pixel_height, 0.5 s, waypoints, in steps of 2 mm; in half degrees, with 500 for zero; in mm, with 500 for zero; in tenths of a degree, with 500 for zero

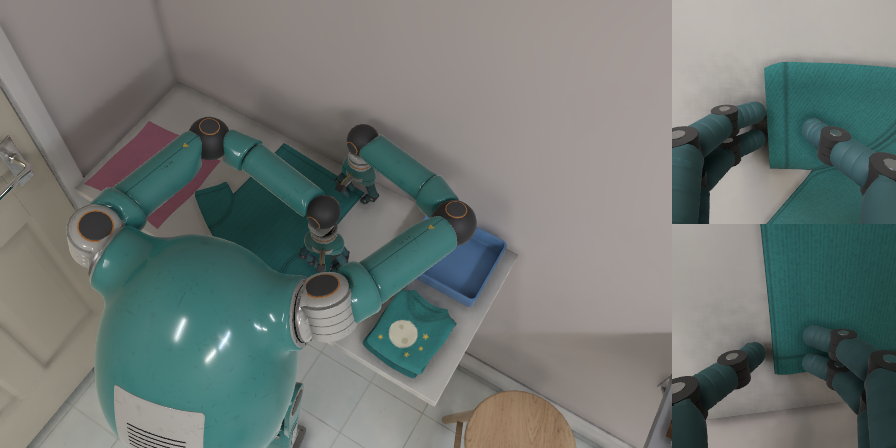R 60 1463 960, -3 100 3, -80 -4 60, 27, tips 0 -23 145, 12 22 147, -12 21 147. L -19 1463 759, 0 100 -1, -99 1 14, 27, tips 0 22 145, 12 -22 147, -12 -22 147. Base. Camera 2280, 0 86 51, 100 -1 0

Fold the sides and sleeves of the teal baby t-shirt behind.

R355194407500500500489t500505500i500493500m500494500 L323264408500500500491t500497501i500504500m500504500
